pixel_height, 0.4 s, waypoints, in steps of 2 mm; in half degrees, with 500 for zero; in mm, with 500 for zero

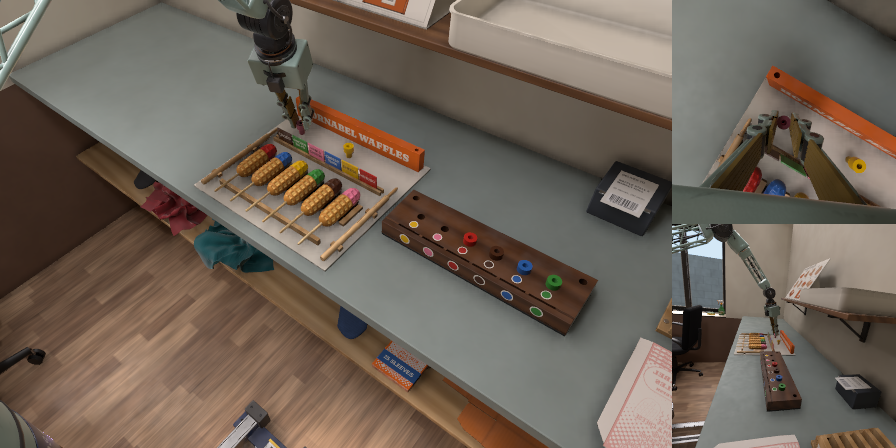R -145 789 1097, 9 96 26, 95 0 -31, 23. Camera 1622, -5 74 67, 100 7 0

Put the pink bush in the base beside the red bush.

R299117419500500500477
